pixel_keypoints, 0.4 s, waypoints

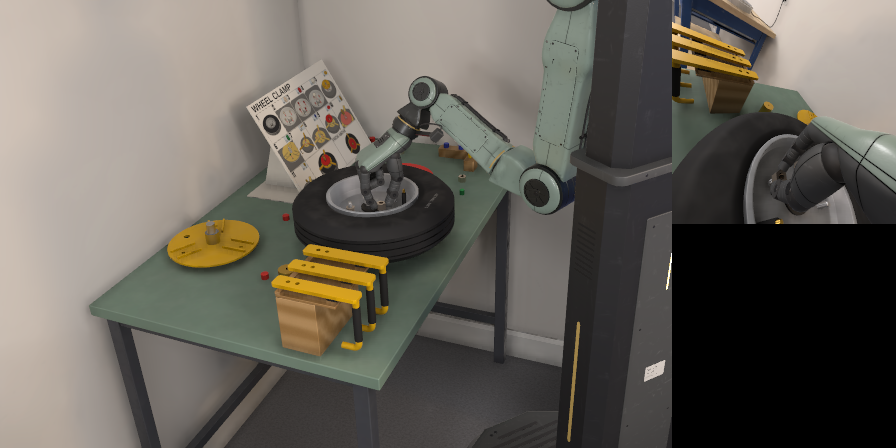R 101 -52 1728, 8 88 47, -98 15 -12, 5, tips 20 39 149, 21 72 150, 8 54 75, -14 52 68. Base. Camera 1647, -8 -88 -47

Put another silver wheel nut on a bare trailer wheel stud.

R541398503548469502540472503t501510497i501489496m500500500r500500500 B500500500
